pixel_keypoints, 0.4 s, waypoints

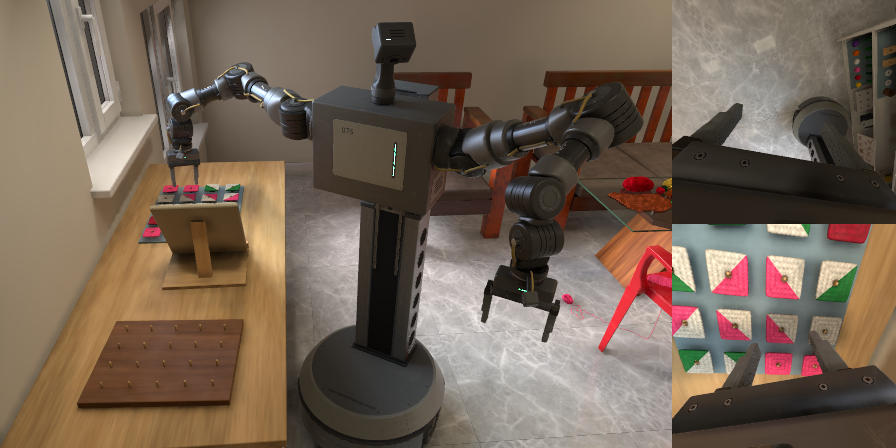R -557 -155 1934, -7 87 49, -92 13 -36, 68. L 365 206 1068, -1 86 51, -88 -25 40, 110. Base. Camera 947, 1 -86 -51

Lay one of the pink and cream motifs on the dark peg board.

R347408510364451505339452518 L688578500 B500500500
